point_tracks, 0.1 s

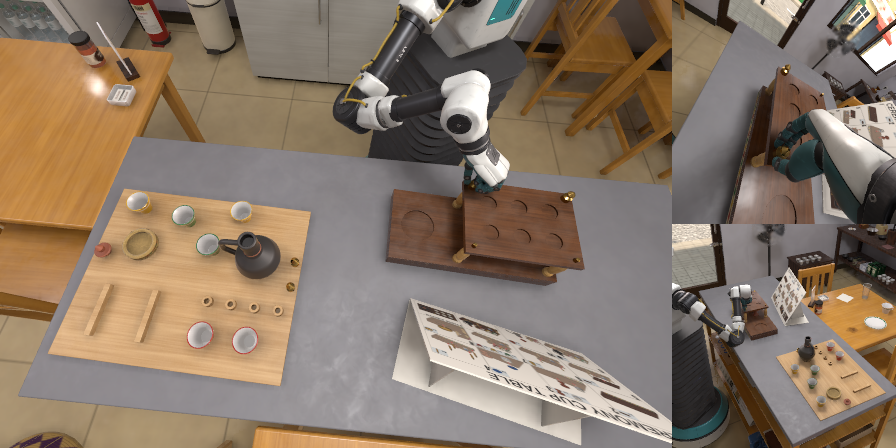R 333 -98 740, -2 41 91, 90 41 -16, 14, tips 15 31 125, 24 58 126, 6 61 125, -10 43 56, -22 42 51. Base. Camera 791, 3 -40 -91
0: (499.6, 150.8, 0.631)
1: (467.3, 179.2, 0.743)
2: (480.8, 184.6, 0.738)
3: (0.015, 0.031, 0.125)
4: (0.024, 0.058, 0.126)
5: (0.006, 0.061, 0.125)
6: (-0.010, 0.043, 0.056)
7: (-0.022, 0.042, 0.051)
base: (0.000, 0.000, 0.000)

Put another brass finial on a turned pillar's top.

0: (499.4, 150.9, 0.631)
1: (466.2, 178.9, 0.744)
2: (481.5, 185.0, 0.738)
3: (0.015, 0.028, 0.125)
4: (0.024, 0.061, 0.126)
5: (0.006, 0.064, 0.125)
7: (-0.021, 0.041, 0.051)
